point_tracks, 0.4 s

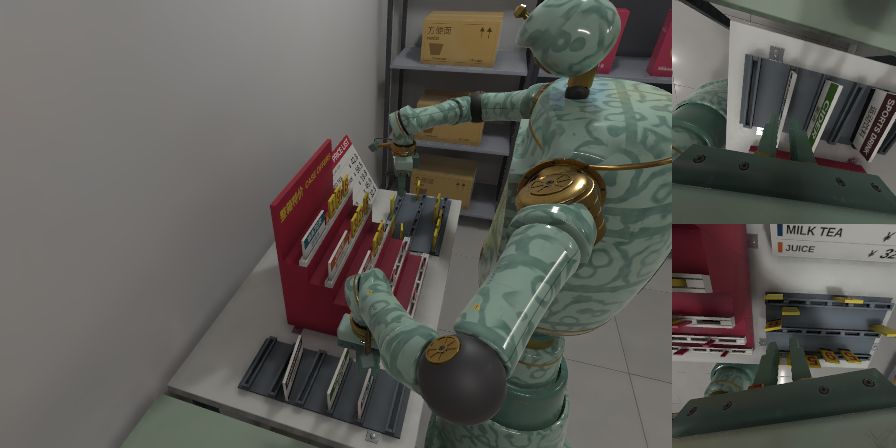R 194 -104 1244, 4 82 57, 6 -58 82, 16. L 65 291 843, 3 82 58, -94 -16 29, 16. Base. Camera 824, -3 -81 -58
0: (401.9, 151.8, 1.175)
1: (400.0, 191.5, 1.229)
2: (399.2, 185.4, 1.259)
10: (367.8, 326.7, 0.774)
11: (358.6, 364.1, 0.848)
12: (375.8, 368.7, 0.838)
base: (0.000, 0.000, 0.000)

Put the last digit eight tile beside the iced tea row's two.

0: (410.6, 148.1, 1.270)
1: (404.8, 184.5, 1.329)
2: (411.2, 180.2, 1.350)
10: (367.7, 326.7, 0.774)
11: (358.5, 364.1, 0.848)
12: (375.7, 368.7, 0.838)
